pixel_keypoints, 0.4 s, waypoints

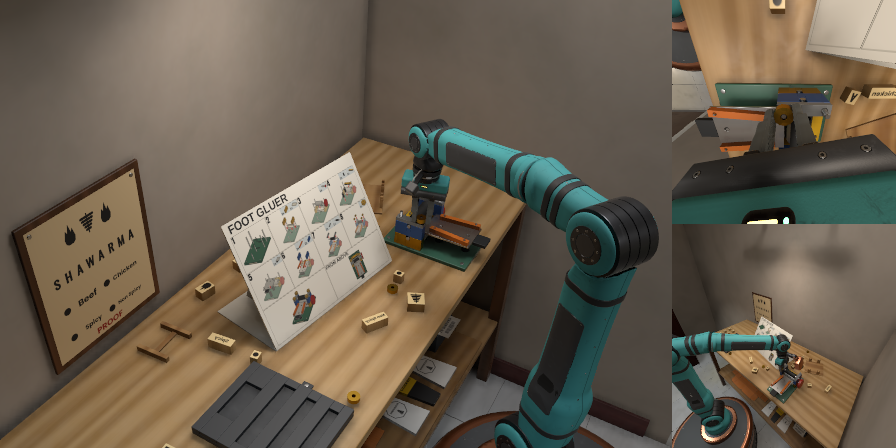R 216 -16 1751, -2 81 58, -96 -19 23, 24. Base. Camera 1110, 2 -81 -58

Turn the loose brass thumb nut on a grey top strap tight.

R588428500587494495581484504 B500500500
